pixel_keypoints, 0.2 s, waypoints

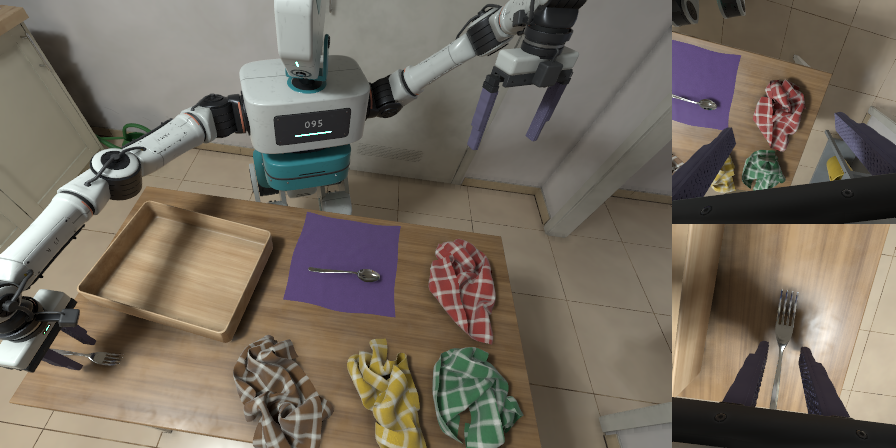R -531 268 707, -6 60 80, -12 79 -60, 40. L 342 -175 692, -2 71 71, 96 -18 20, 128. Base. Camera 800, 6 -59 -80

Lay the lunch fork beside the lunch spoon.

R207661521249672513236707523 L690281500 B500500500
